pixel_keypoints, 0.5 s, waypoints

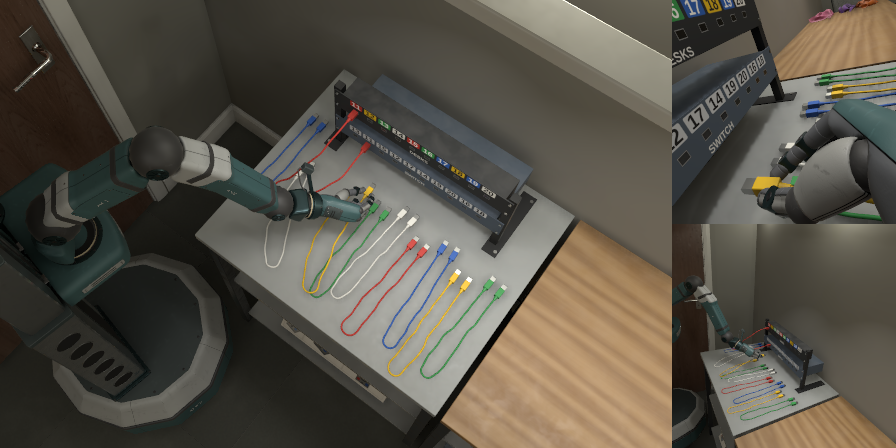R 71 -71 1769, 55 -40 74, 76 60 -24, 2, tips 16 34 125, 16 59 126, 7 45 63. Base. Camera 2480, -1 -38 -92

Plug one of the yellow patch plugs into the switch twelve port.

R522456494544425494549431495t501509497i501491497m500500500 B500500500
